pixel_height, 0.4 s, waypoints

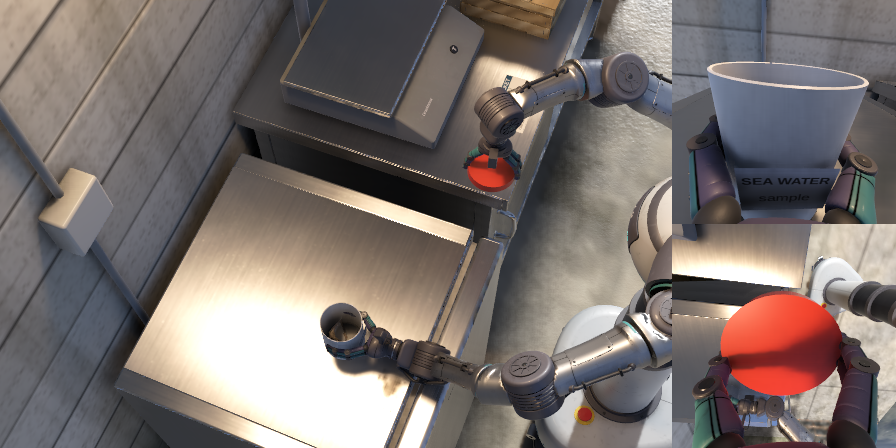R 160 1433 857, 1 100 0, 98 -1 -21, 78, tips 0 -47 96, 8 43 97, -8 43 98. L -122 1587 623, -93 0 38, 38 0 93, 66, tips 0 38 96, 8 -39 97, -8 -39 97. Camera 1646, -7 88 47, 100 8 0

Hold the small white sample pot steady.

R492170204498484499485t500539500i500463498m500458497 L370295090500506500485t500460490i500536495m500537495
